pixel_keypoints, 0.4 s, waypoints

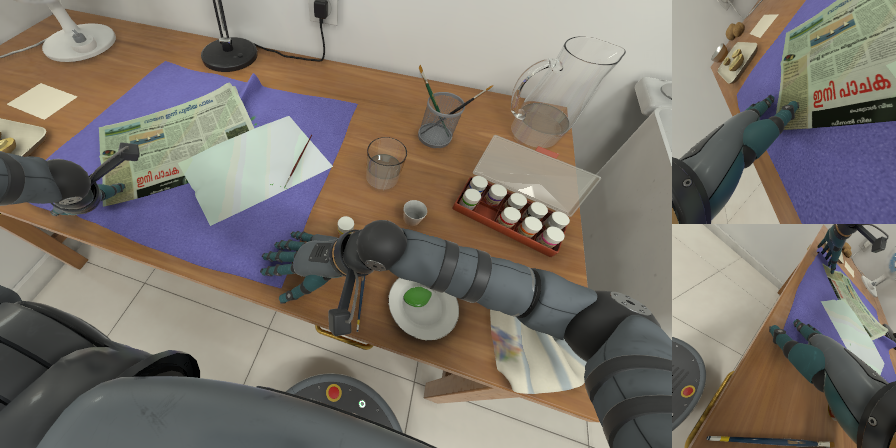R -30 113 562, 8 53 84, -93 -28 26, 50, tips 69 88 87, 35 146 93, 6 159 95, -23 148 93, -49 124 82. L -460 -7 636, 3 58 82, 80 47 -36, 49, tips 69 -88 87, 35 -146 93, 5 -157 98, -23 -148 93, -49 -124 82. Camera 1280, 0 -53 -85

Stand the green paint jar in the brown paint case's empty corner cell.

R481549501506599502474582500t500500500i500499501m500495507r500500500l500500500 L244444495294513495277493493t499500500i500500500m500508509r500500500l500500500
